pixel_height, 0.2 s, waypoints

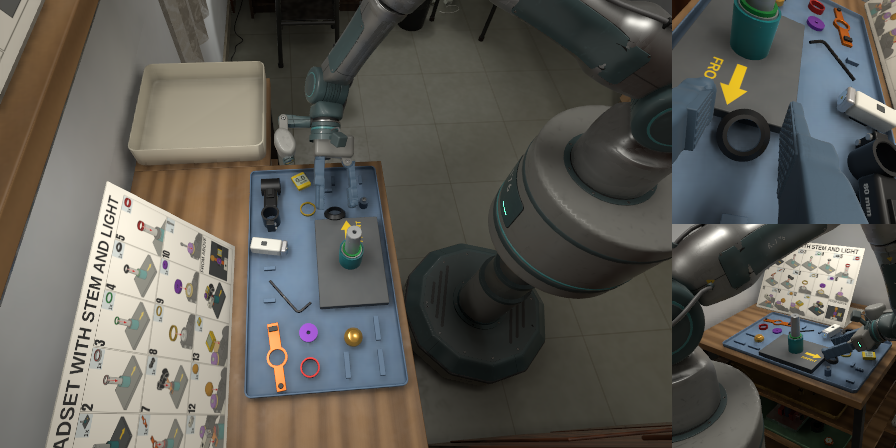R -2 744 455, -1 53 -85, -99 -10 -5, 54. Camera 801, 3 88 48, 100 -3 0

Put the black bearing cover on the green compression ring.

R323205049496505499500
